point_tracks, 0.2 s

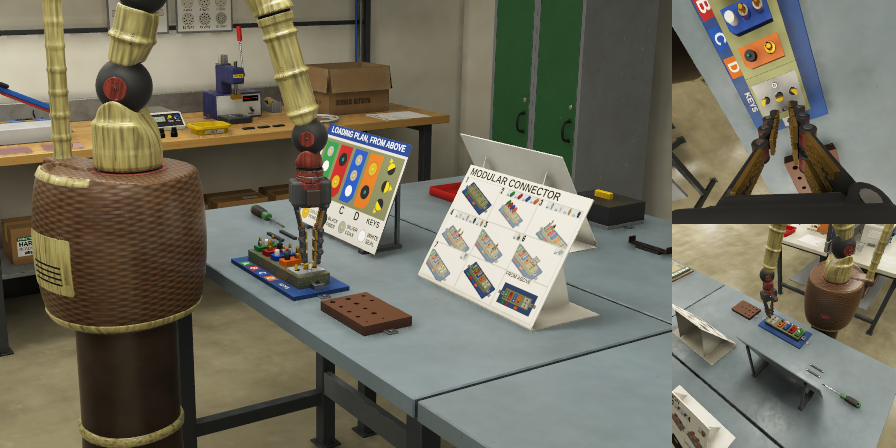R -59 70 2197, 0 97 26, 98 -6 21, 14. Base. Camera 725, 0 -97 -26
0: (309.1, 203.2, 2.166)
1: (302.3, 253.7, 2.193)
2: (316.6, 252.8, 2.201)
base: (0.000, 0.000, 0.000)

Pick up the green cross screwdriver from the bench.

0: (306.5, 186.9, 2.182)
1: (293.7, 237.8, 2.205)
2: (319.9, 236.2, 2.220)
